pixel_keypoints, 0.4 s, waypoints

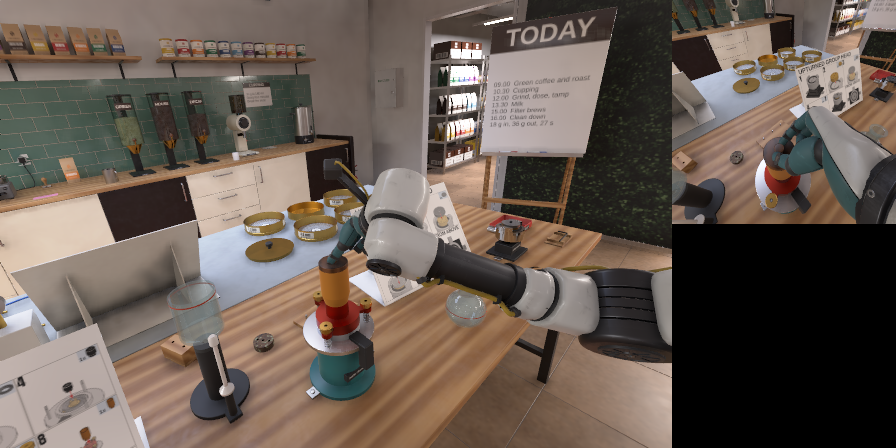R -1 60 601, -53 71 47, 28 -38 88, 4, tips 16 33 125, 15 60 125, 6 45 64, -10 43 57, -22 42 52. Base. Camera 1380, -7 -92 -37

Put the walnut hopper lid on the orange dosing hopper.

R535477500496552487501537512t500484500i500517500m500499504r500498502l500499501 B500500500
